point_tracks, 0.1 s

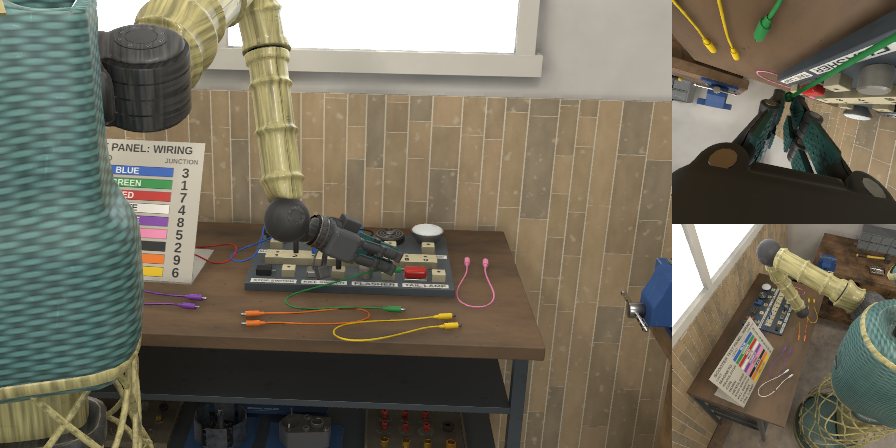R 104 70 1771, 85 34 41, -28 -37 89, 11. Base. Camera 775, 2 -94 -35
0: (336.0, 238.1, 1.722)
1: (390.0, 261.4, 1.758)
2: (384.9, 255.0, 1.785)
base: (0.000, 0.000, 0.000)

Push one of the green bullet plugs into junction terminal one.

0: (326.7, 205.4, 1.728)
1: (377.8, 236.0, 1.759)
2: (376.5, 231.1, 1.776)
